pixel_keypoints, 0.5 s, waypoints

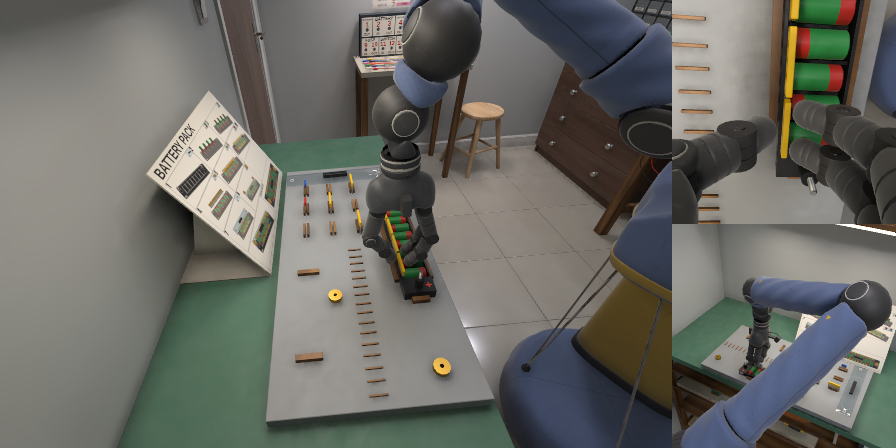R 120 53 599, 12 77 62, 99 -14 -2, 10, tips 0 -17 176, 15 16 178, -15 15 178. Base. Camera 1332, -5 -77 -64

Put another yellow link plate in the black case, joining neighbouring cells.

R505396696502469676518466676t500499500i500501500m500501500 B500500500
